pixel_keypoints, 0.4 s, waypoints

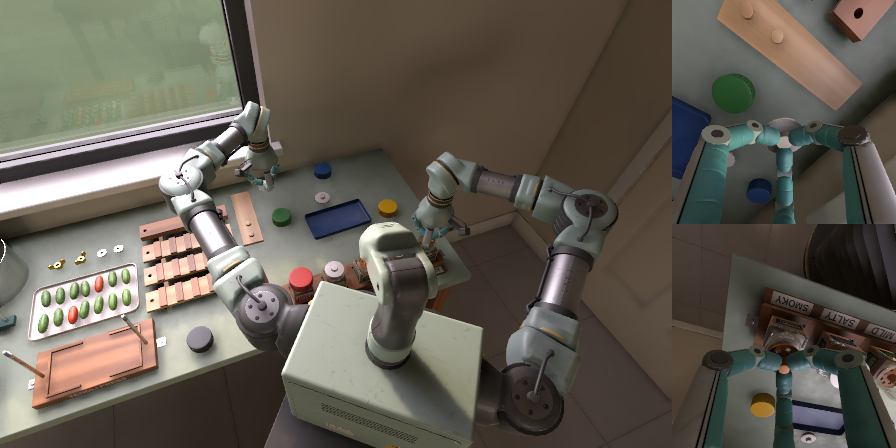R 247 40 1058, -1 65 76, -99 10 -10, 7, tips 0 -12 132, 10 6 132, -9 6 132. L -216 -121 1207, -1 65 76, -100 -6 3, 12, tips 0 14 132, 12 -7 132, -13 -7 132. Base. Camera 929, 1 -65 -76

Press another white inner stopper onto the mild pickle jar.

R598480507592524507586524507t500505497i493495495m508496494 L424395500426440500433441500t500497498i493504496m506504496 B500500500
